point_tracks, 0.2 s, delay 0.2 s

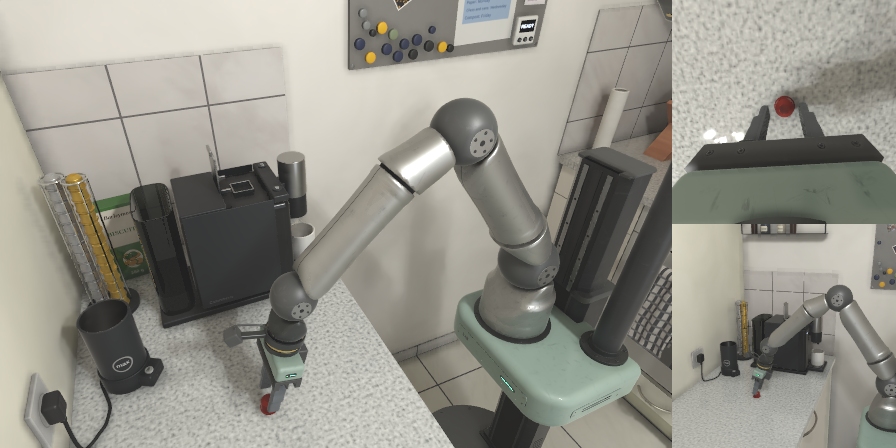R -120 307 790, -24 86 44, -40 -50 77, 42. Camera 1629, -1 -83 -55
0: (281.1, 343.2, 0.737)
1: (273.9, 406.5, 0.766)
2: (264.3, 379.0, 0.814)

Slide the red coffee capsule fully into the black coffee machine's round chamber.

0: (281.6, 347.4, 0.742)
1: (274.2, 410.0, 0.772)
2: (264.7, 382.6, 0.819)
